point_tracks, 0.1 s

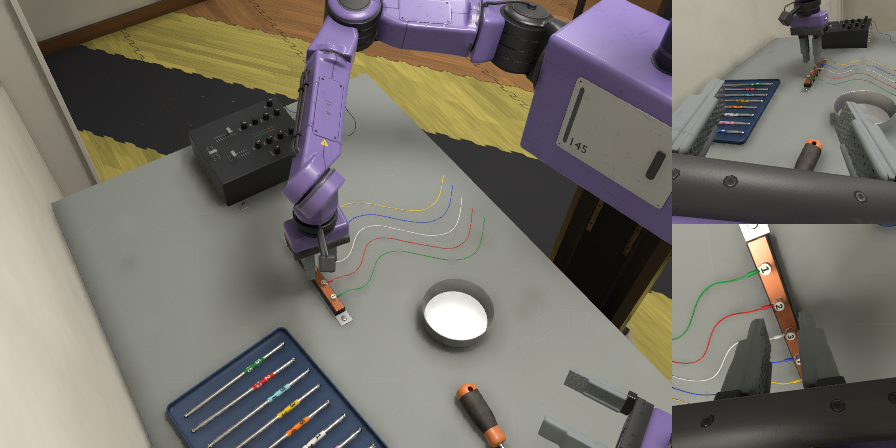R -28 72 1117, 2 61 79, -92 32 -22, 26. L 288 226 824, -82 -39 42, 56 -40 73, 94. Base. Camera 991, -3 -61 -79
0: (315.1, 222.1, 1.022)
1: (330.8, 260.7, 1.122)
2: (305.8, 269.6, 1.112)
10: (661.2, 453.2, 0.773)
11: (576.4, 376.6, 0.865)
12: (548.9, 430.6, 0.782)
base: (0.000, 0.000, 0.000)

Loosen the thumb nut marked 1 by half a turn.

0: (323.2, 232.9, 1.010)
1: (339.3, 277.3, 1.102)
2: (312.6, 273.7, 1.108)
10: (661.2, 453.1, 0.774)
11: (576.4, 376.5, 0.865)
12: (548.9, 430.4, 0.782)
